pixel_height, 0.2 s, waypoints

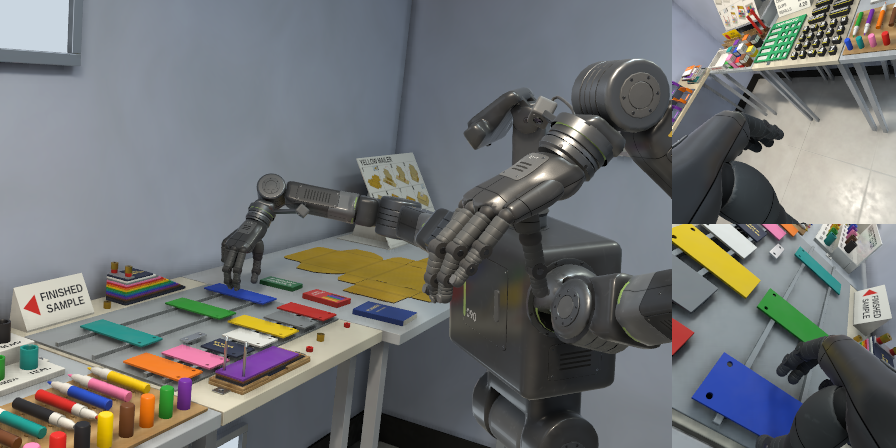R -160 509 1847, 0 100 -1, -50 -1 -87, 61, tips 15 9 124, 24 85 126, 7 85 126, -10 40 66, -22 39 60. L 170 201 795, 0 100 0, 95 0 31, 96, tips 15 12 123, 21 -106 124, 4 -106 125, -13 -107 122, -28 -104 102. Base. Camera 556, 2 19 98, 100 -10 0

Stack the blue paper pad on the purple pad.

R243281043500500500501t500500500i500500500m500500500r500500500l500500499 L487285355500500500500
